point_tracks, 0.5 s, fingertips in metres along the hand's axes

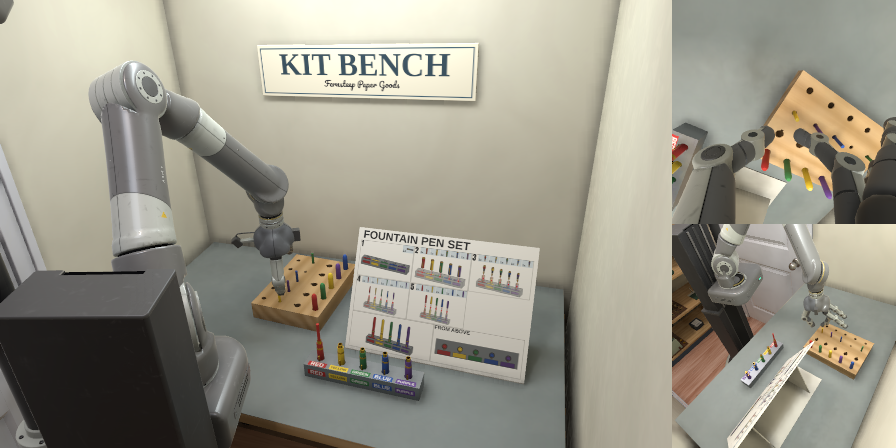R -145 149 1374, 6 86 50, -12 -50 86, 25, tips 0 -25 175, 30 124 157, 0 23 178, -30 125 157. Base. Camera 875, -6 -89 -45
0: (273.6, 241.5, 1.314)
1: (279.3, 285.8, 1.355)
2: (278.9, 275.6, 1.393)
3 thumb: (0.000, -0.025, 0.175)
4 index: (0.030, 0.124, 0.157)
5 middle: (0.000, 0.023, 0.178)
6 ring: (-0.030, 0.125, 0.157)
base: (0.000, 0.000, 0.000)

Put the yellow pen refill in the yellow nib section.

0: (270.7, 241.6, 1.339)
1: (276.3, 284.8, 1.381)
2: (275.9, 274.6, 1.420)
4 index: (0.030, 0.124, 0.158)
6 ring: (-0.030, 0.124, 0.158)
